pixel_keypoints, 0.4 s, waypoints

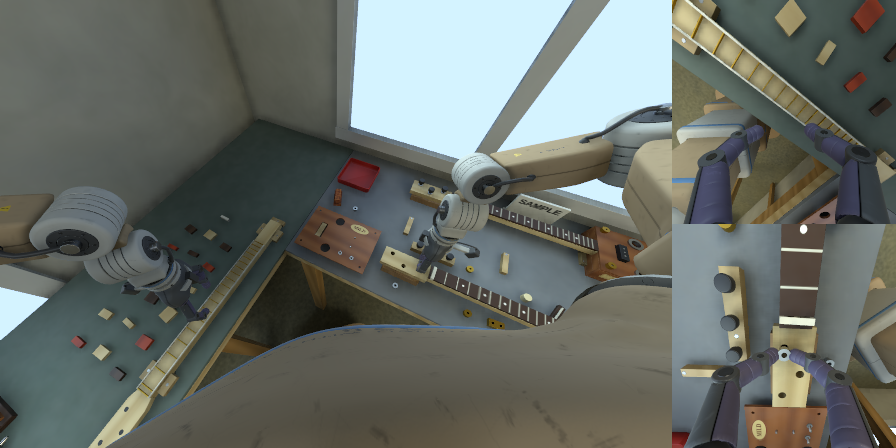R 239 105 626, -1 54 84, -46 75 -48, 9, tips 0 -13 146, 0 13 146. L -312 175 534, 0 54 84, -25 -82 52, 47, tips 0 32 146, 0 -32 146. Base. Head -14 57. Camera 647, 0 -54 -84

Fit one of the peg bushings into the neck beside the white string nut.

R601525504584551500583560508t500510496i500485494 L339583500370586503368631496t500500500i500499500 B500500500 E500500
